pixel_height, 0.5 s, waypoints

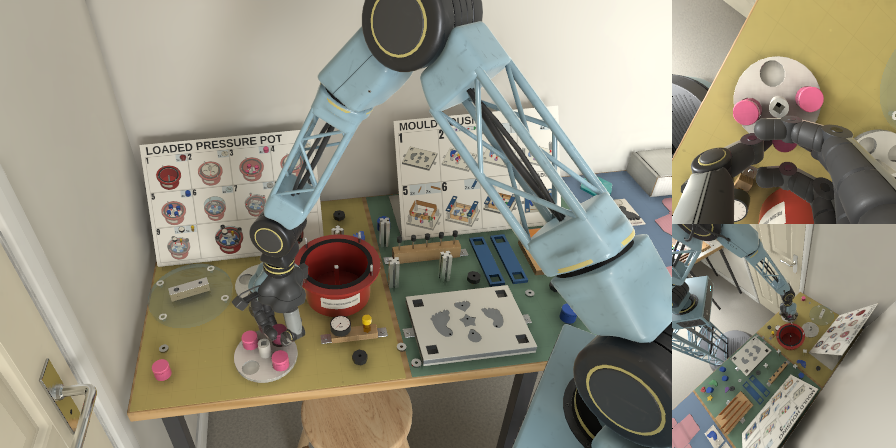R -158 927 787, -10 100 0, -60 -6 79, 29, tips 0 -26 176, 30 -20 143, 0 26 179, -30 -20 143. Camera 974, -3 64 77, 100 4 0

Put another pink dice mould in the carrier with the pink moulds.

R279331036500500500485t500507498i500500501m500490497r500500499
